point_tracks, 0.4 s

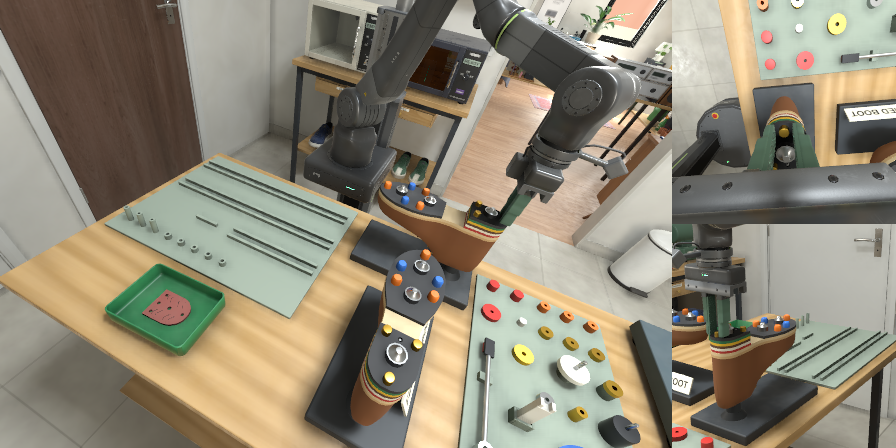R 329 -18 579, -16 73 66, -42 56 -72, 20. Base. Camera 541, 15 -73 -66
0: (545.7, 159.0, 0.500)
1: (507.0, 208.3, 0.594)
2: (506.8, 219.4, 0.565)
base: (0.000, 0.000, 0.000)

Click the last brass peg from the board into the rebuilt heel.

0: (555.5, 134.8, 0.475)
1: (513.4, 185.3, 0.583)
2: (513.7, 206.6, 0.526)
